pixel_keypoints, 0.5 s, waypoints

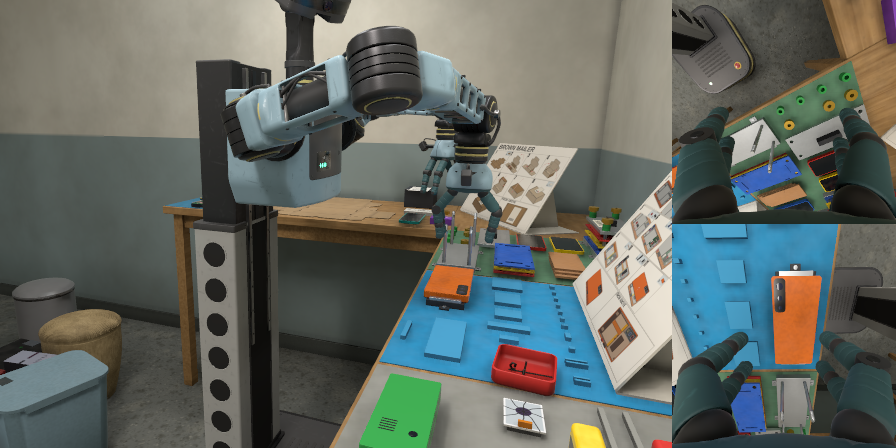R 249 15 877, -2 98 21, -94 -9 32, 74, tips 19 -45 131, 19 45 131, -19 45 131, -19 -45 131. L 304 -103 1285, -2 98 21, 76 -12 64, 112, tips 19 66 131, 19 -66 131, -19 -66 131, -19 66 131. Base. Camera 321, 1 -98 -21

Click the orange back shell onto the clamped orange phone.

done
